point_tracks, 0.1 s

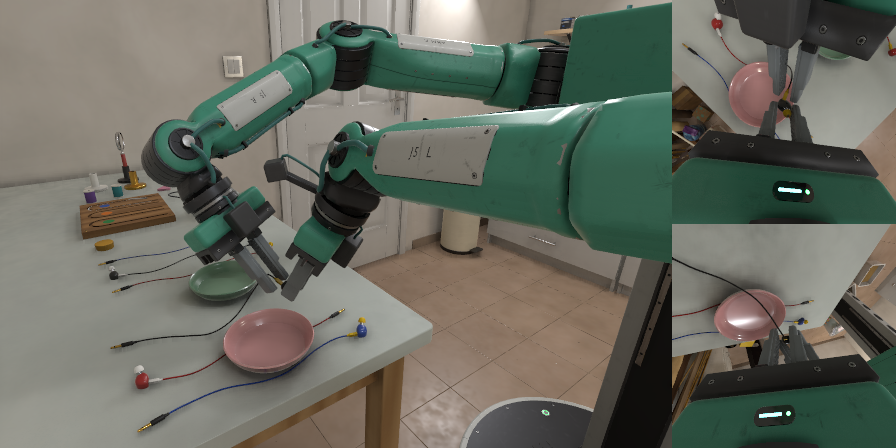R -88 78 533, 55 79 25, 55 -57 61, 15. L -57 85 524, -45 75 48, 32 -37 87, 20. Camera 358, -1 -93 -37
0: (219.3, 209.7, 0.503)
1: (264.5, 286.3, 0.522)
2: (280.7, 269.8, 0.543)
10: (332.7, 218.7, 0.467)
11: (300.0, 277.2, 0.542)
12: (288.2, 291.7, 0.507)

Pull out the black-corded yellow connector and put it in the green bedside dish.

0: (219.2, 209.7, 0.503)
1: (267.9, 282.7, 0.527)
2: (277.2, 273.2, 0.539)
10: (332.6, 218.8, 0.467)
11: (297.1, 280.6, 0.533)
12: (291.1, 288.0, 0.516)
